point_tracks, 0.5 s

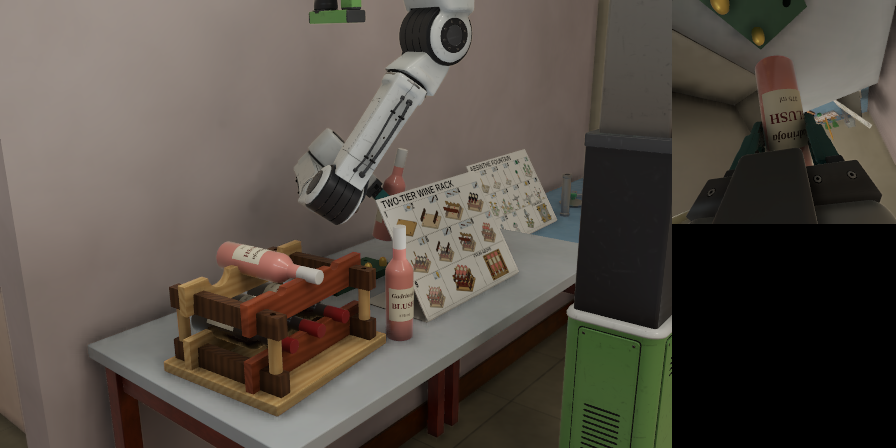R 134 -53 1766, 67 59 45, -32 -32 89, 56. Base. Camera 619, -3 -96 -27
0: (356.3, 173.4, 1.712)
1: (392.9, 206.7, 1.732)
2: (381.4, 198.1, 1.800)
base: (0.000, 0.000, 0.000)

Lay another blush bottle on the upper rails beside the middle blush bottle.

0: (338.9, 159.0, 1.598)
1: (367.3, 202.7, 1.625)
2: (360.0, 192.2, 1.684)
